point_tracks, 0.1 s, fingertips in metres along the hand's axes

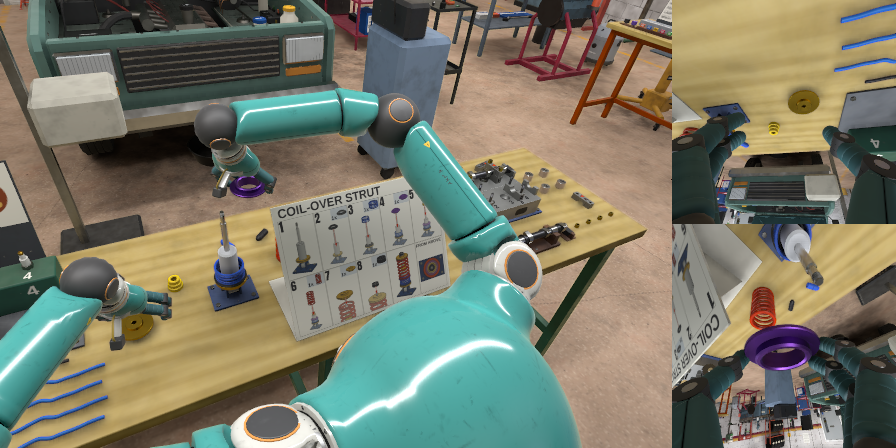R -188 -88 912, 2 30 95, -96 -28 10, 68, tips 0 -46 146, 12 44 147, -12 35 147. L -387 173 823, -14 38 91, -98 8 -19, 86, tips 0 52 146, 12 -50 147, -12 -51 147. Base. Camera 850, 6 -76 -64
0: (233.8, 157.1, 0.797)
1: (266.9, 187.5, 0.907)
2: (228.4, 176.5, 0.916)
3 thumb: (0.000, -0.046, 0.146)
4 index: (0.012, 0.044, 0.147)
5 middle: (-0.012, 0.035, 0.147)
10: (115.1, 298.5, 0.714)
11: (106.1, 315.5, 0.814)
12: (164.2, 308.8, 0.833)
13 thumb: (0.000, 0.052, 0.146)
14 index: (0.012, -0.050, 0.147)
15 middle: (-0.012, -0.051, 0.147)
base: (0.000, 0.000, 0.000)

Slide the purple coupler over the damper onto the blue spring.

0: (234.3, 156.7, 0.797)
1: (263.9, 186.2, 0.908)
2: (231.9, 177.1, 0.916)
3 thumb: (0.000, -0.032, 0.145)
4 index: (0.012, 0.030, 0.146)
5 middle: (-0.012, 0.026, 0.146)
10: (115.5, 298.3, 0.714)
11: (106.2, 315.4, 0.814)
12: (164.8, 308.6, 0.834)
13 thumb: (0.000, 0.053, 0.145)
14 index: (0.012, -0.051, 0.147)
base: (0.003, 0.017, 0.070)
